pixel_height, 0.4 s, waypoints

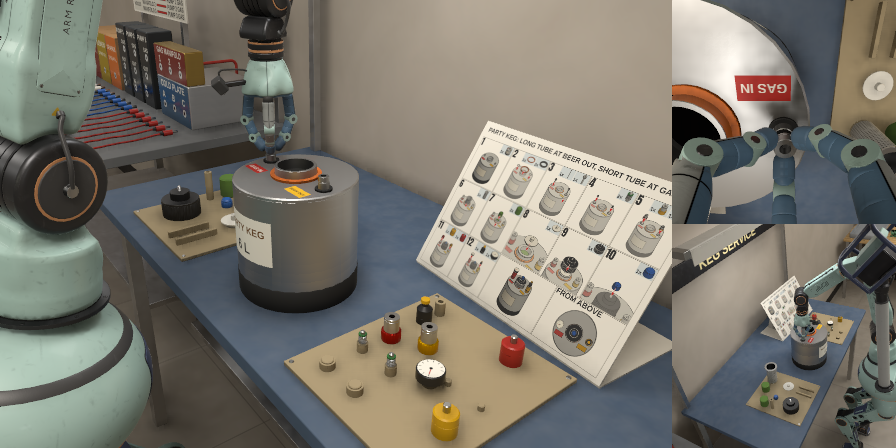R -116 321 997, 0 100 0, -11 0 99, 13, tips 0 -14 146, 13 7 147, -12 7 147. Base. Camera 556, 0 43 90, 100 -1 0

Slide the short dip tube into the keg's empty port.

R269146229500500500487t500504498i490497496m510496495
